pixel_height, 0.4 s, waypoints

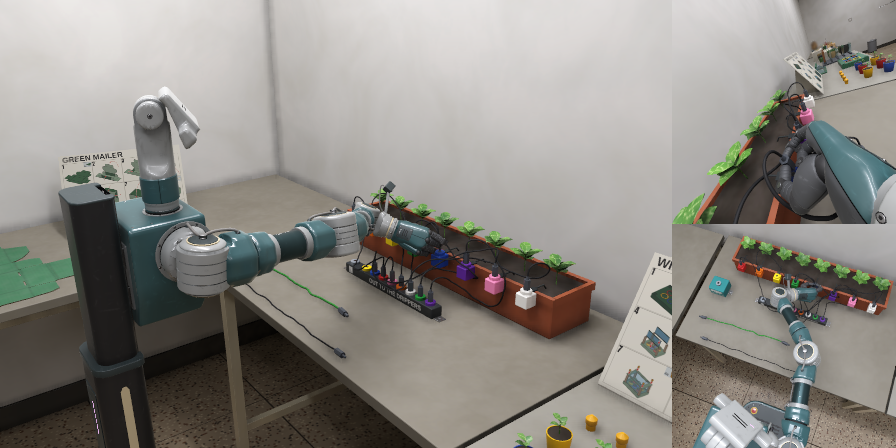R 262 694 1674, 78 48 39, 48 -8 -87, 0, tips 15 37 105, 18 58 109, 7 45 62, -10 44 55, -22 42 50. Base. Camera 836, -1 35 94, 100 4 0

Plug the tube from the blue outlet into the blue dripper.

R437238151519500514500t505511495i503485491m500499500r500500500l501499501 B500500500
